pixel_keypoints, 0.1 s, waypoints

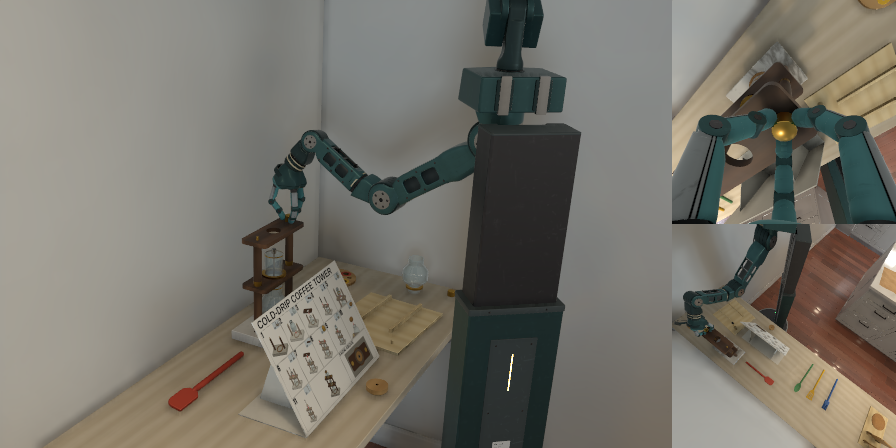R -138 -23 2218, -4 93 36, 98 10 -15, 21, tips 0 -17 151, 16 9 151, -18 10 152. Base. Camera 1094, 3 -94 -35

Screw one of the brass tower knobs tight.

R452429499445489494460486505t500498499i501501499m498501499 B500500500
